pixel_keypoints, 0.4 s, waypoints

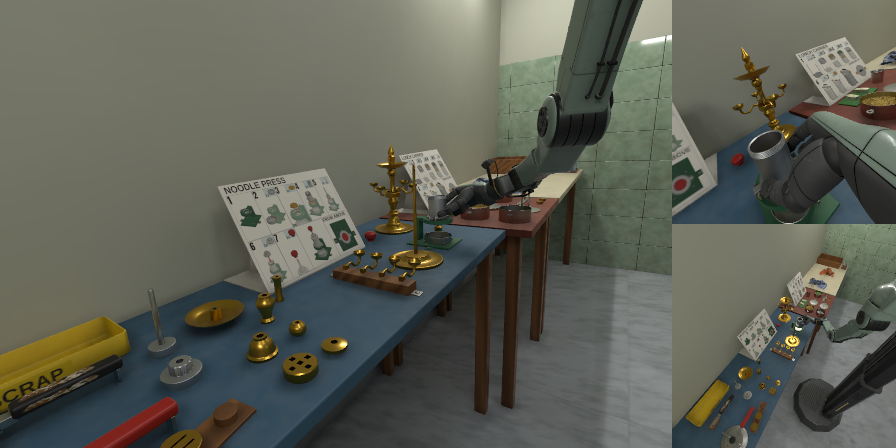R 341 -36 1141, -77 62 17, 0 -26 97, 29, tips 30 24 148, 23 90 149, 8 54 76, -14 51 67. Base. Camera 357, -8 -97 -23

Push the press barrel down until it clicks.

R632457506603495512600492499t498555476i506445476m500500500r500499501 B500500500
